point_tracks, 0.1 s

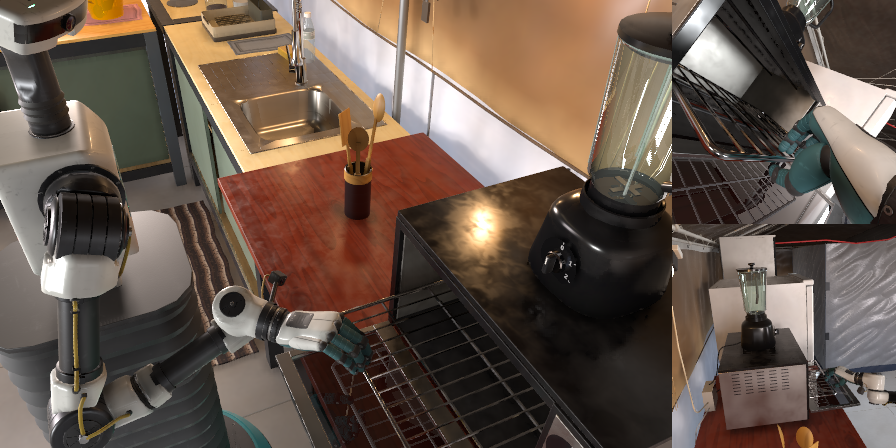R 37 226 946, 70 68 23, 64 -44 -63, 22, tips 16 28 124, 16 63 124, 4 66 124, -13 63 121, -28 66 110. Camera 886, 0 -79 -62
0: (306.9, 310.7, 0.918)
1: (349.0, 359.8, 0.959)
2: (365.5, 352.6, 0.933)
3: (0.016, 0.028, 0.124)
4: (0.016, 0.063, 0.124)
5: (0.004, 0.066, 0.124)
6: (-0.013, 0.063, 0.121)
7: (-0.028, 0.066, 0.110)

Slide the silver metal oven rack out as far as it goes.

0: (306.1, 310.8, 0.918)
1: (346.5, 360.6, 0.961)
2: (366.2, 351.9, 0.930)
3: (0.015, 0.021, 0.124)
4: (0.018, 0.071, 0.125)
5: (0.004, 0.071, 0.125)
6: (-0.013, 0.072, 0.121)
7: (-0.028, 0.075, 0.110)
